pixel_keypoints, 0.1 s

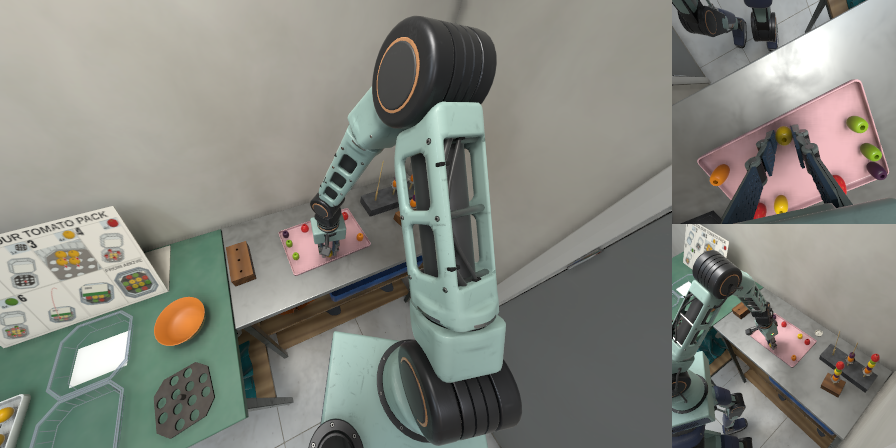R -25 96 787, -2 54 84, -98 17 -13, 27. Camera 716, 0 -61 -79

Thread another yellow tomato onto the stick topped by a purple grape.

R492512492497536492486539494
